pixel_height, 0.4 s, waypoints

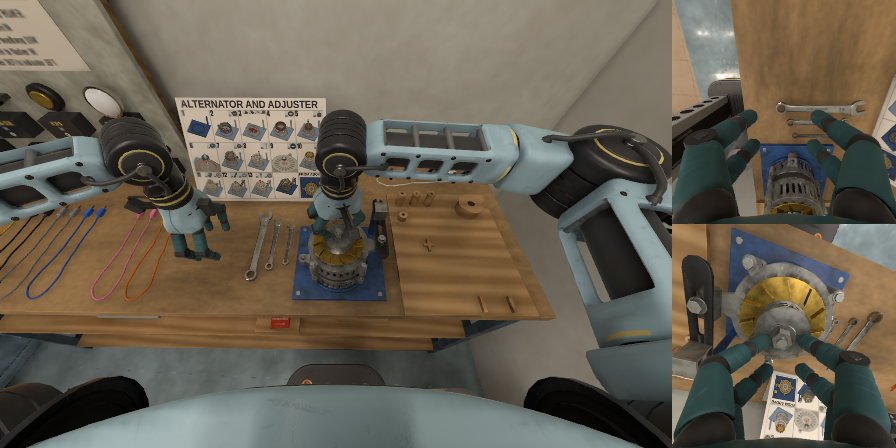R -1 408 291, -4 99 14, -95 0 -30, 28, tips 19 -22 131, 19 22 131, -19 20 131, -19 -20 131. L -258 414 253, 0 100 0, 1 -1 100, 55, tips 19 35 132, 19 -36 131, -19 -35 131, -19 35 131. Base. Head 0 54. Camera 577, 0 81 58, 100 0 0

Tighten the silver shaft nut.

R332223169500466500498t500501500i500501500m500500500r500500500 L211239163500500500499t500501500i500500500m500500500r500500500 B500500500 E500500
